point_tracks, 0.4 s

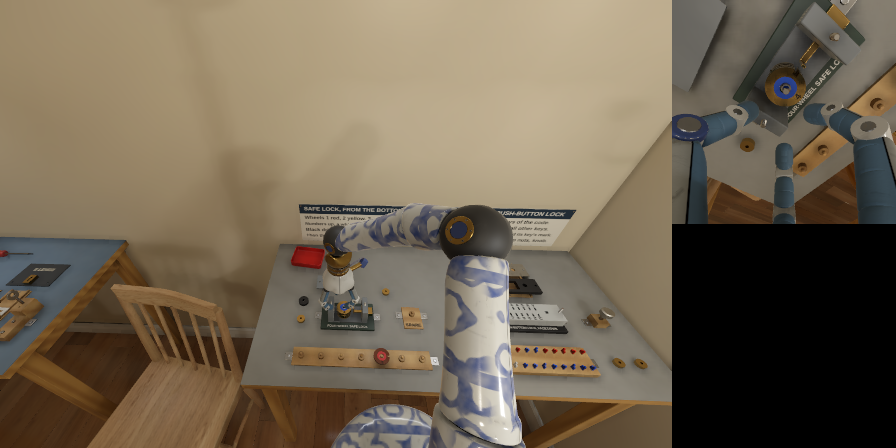R 7 232 819, 0 77 64, 9 64 -76, 45, tips 0 -34 147, 25 14 147, -24 14 146. Base. Camera 805, 0 -77 -64
0: (337.2, 274.3, 0.742)
1: (336.2, 291.1, 0.844)
2: (338.2, 309.4, 0.795)
3: (0.000, -0.034, 0.147)
4: (0.025, 0.014, 0.147)
5: (-0.024, 0.014, 0.146)
base: (0.000, 0.000, 0.000)

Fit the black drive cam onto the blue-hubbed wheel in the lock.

0: (310.1, 262.8, 0.775)
1: (310.6, 281.7, 0.873)
2: (314.6, 295.6, 0.832)
3: (0.000, -0.028, 0.145)
4: (0.018, 0.010, 0.144)
5: (-0.018, 0.011, 0.144)
